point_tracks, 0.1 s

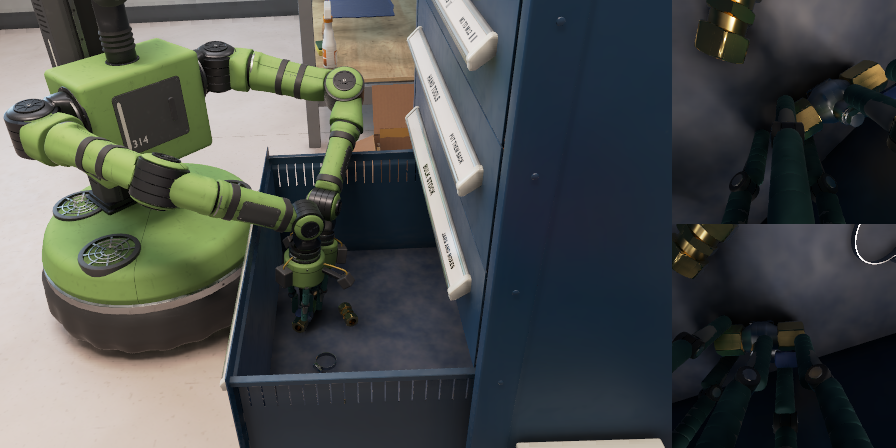R -70 183 1281, -5 83 55, 20 55 -81, 22. L -53 173 1355, -11 94 33, -30 28 -91, 31. Camera 929, -4 -82 -57
0: (303.4, 264.0, 1.215)
1: (300.6, 302.3, 1.298)
2: (303.6, 315.4, 1.264)
10: (317.0, 250.5, 1.315)
11: (307.8, 304.0, 1.331)
12: (315.2, 295.0, 1.378)

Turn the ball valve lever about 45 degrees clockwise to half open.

0: (303.0, 264.5, 1.216)
1: (300.9, 305.9, 1.290)
2: (302.0, 312.2, 1.274)
10: (317.0, 250.4, 1.315)
11: (310.1, 301.2, 1.345)
12: (313.1, 297.5, 1.364)
